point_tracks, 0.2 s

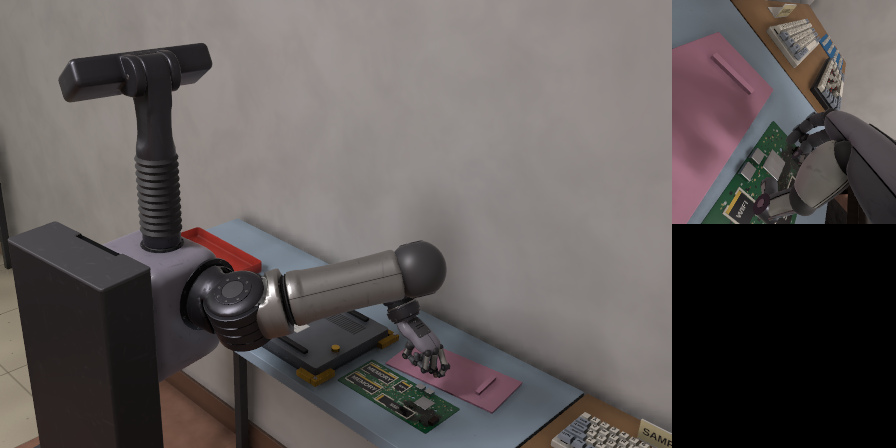R 172 287 1612, -3 90 43, 69 33 -64, 29, tips 13 11 91, 13 67 92, 5 37 63, -8 34 56. Base. Camera 991, 3 -90 -43
0: (428.4, 317.8, 1.561)
1: (414.0, 364.9, 1.628)
2: (433.1, 376.0, 1.596)
3: (0.013, 0.011, 0.091)
4: (0.013, 0.067, 0.092)
5: (0.005, 0.037, 0.063)
6: (-0.008, 0.034, 0.056)
base: (0.000, 0.000, 0.000)

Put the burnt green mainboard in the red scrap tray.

0: (429.8, 322.1, 1.563)
1: (415.5, 369.2, 1.630)
2: (435.1, 380.2, 1.599)
3: (0.013, 0.011, 0.090)
4: (0.013, 0.067, 0.091)
5: (0.005, 0.037, 0.062)
6: (-0.008, 0.034, 0.055)
